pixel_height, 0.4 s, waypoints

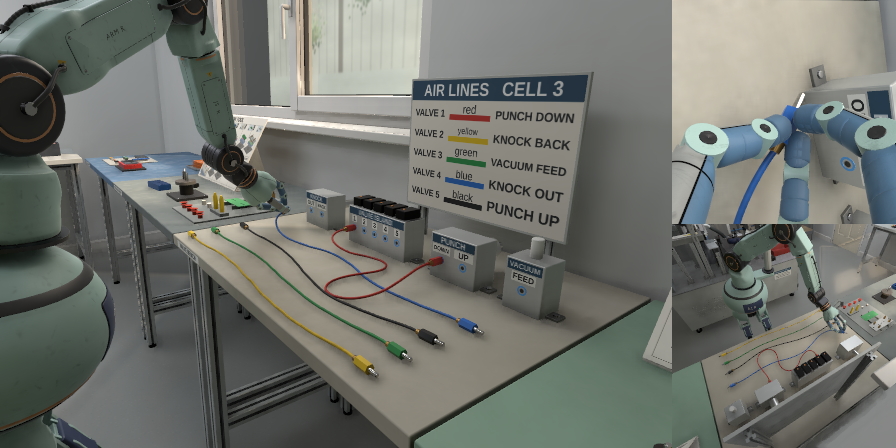R -151 294 1187, 43 64 64, 89 -40 -20, 7, tips 0 -3 144, 14 8 146, -6 15 148. Base. Camera 349, 0 28 96, 100 0 0

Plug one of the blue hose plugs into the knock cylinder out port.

R286207055500536498497t500514491i500500500m508483493 B500500500
